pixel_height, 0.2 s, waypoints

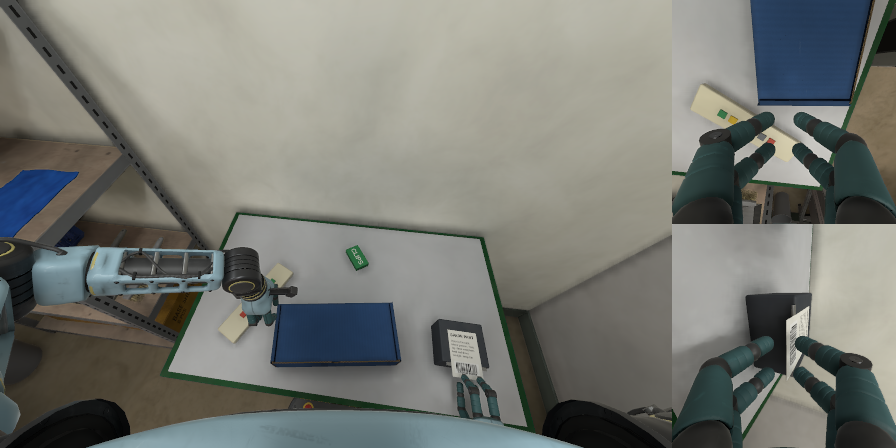R 333 740 53, 13 37 92, 6 -93 37, 20, tips 19 -18 131, 19 19 131, -19 18 131, -19 -18 131. L -176 650 213, 0 100 0, 1 0 -100, 18, tips 19 17 131, 19 -17 131, -19 -17 131, -19 17 131. Base. Head 0 53. Camera 818, 0 80 60, 100 0 0

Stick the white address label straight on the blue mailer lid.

R468375078500500500493t500504500i500496500m500496500r500504500 L266308168500500500501t500500500i500500500m500500500r500500501 B500500500 E500499
